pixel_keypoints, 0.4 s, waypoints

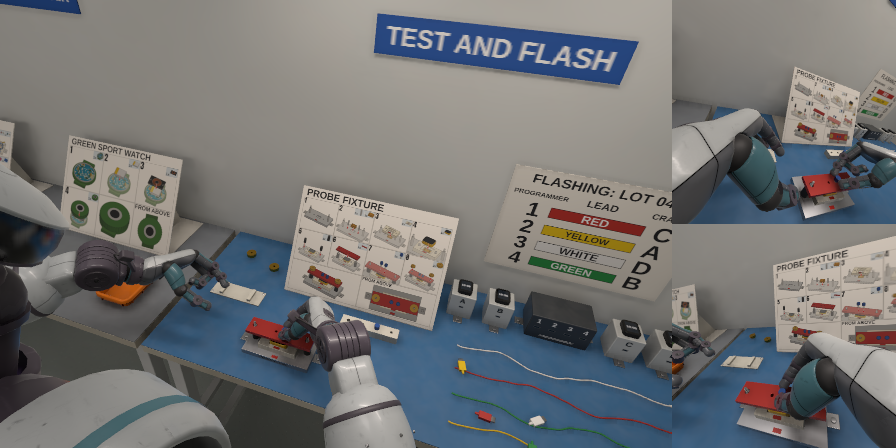R -113 247 972, -67 46 58, 32 -53 79, 0, tips 22 43 154, 24 74 155, 9 55 85. L -292 162 987, 72 67 17, -33 55 -77, 35, tips 22 -20 153, 21 -96 155, 9 -54 93. Camera 858, 4 -80 -59

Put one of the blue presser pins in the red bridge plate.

R484630501450659504452652498t500500500i500498500m500500500 L338550500372609503383589497t500500500i500500500m500499500
